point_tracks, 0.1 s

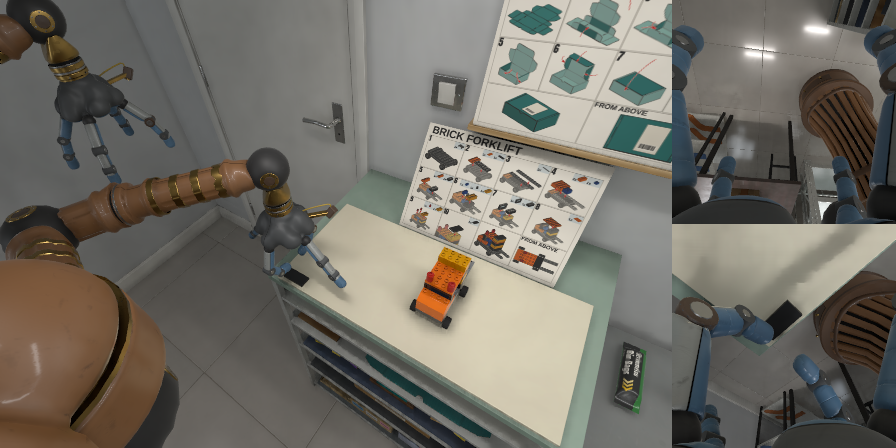R -102 93 848, 10 70 71, -58 62 -53, 36, tips 0 -28 163, 143 0 160, 0 28 163, -146 0 158. L -512 -173 810, 9 70 71, 95 -26 14, 195, tips 0 110 179, 110 0 179, 0 -110 179, -110 0 179. Base. Camera 748, -9 -69 -71
0: (284.4, 226.9, 0.763)
1: (301.3, 252.6, 0.863)
2: (286.7, 267.8, 0.833)
3: (0.000, -0.028, 0.163)
4: (0.143, 0.000, 0.160)
5: (0.000, 0.028, 0.163)
6: (-0.146, 0.000, 0.158)
10: (90.8, 103.2, 0.725)
11: (167.1, 140.5, 0.826)
12: (73.0, 161.5, 0.795)
13: (0.000, 0.110, 0.179)
14: (0.110, 0.000, 0.179)
15: (0.000, -0.110, 0.179)
16: (-0.110, 0.000, 0.179)
base: (0.000, 0.000, 0.000)

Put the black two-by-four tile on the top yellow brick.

0: (283.0, 235.1, 0.786)
1: (299.3, 259.0, 0.886)
2: (285.1, 274.1, 0.857)
4: (0.147, 0.000, 0.156)
6: (-0.145, 0.000, 0.158)
10: (91.1, 103.3, 0.725)
11: (167.2, 140.6, 0.826)
12: (73.2, 161.6, 0.795)
